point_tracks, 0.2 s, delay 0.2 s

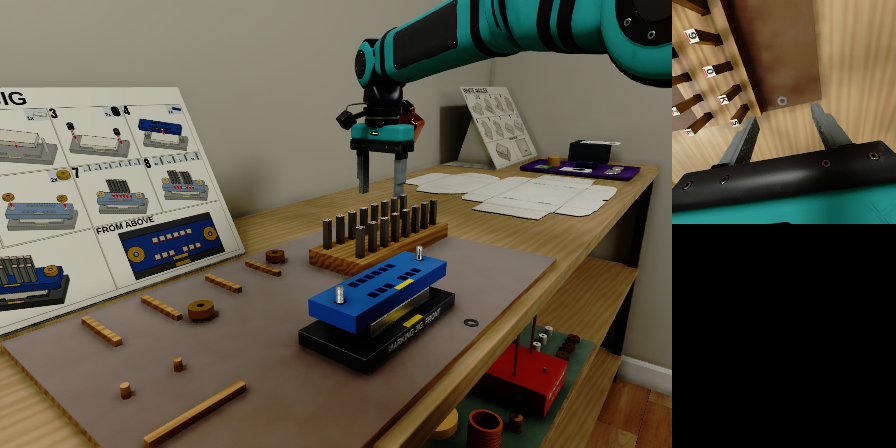R 85 -65 869, 1 96 28, -77 -17 62, 68. Camera 258, -1 -96 -28
0: (381.1, 123.7, 0.835)
1: (399.6, 191.6, 0.842)
2: (361.1, 185.6, 0.896)

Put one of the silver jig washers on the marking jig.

0: (381.0, 123.5, 0.835)
1: (389.8, 189.9, 0.854)
2: (370.1, 186.9, 0.882)
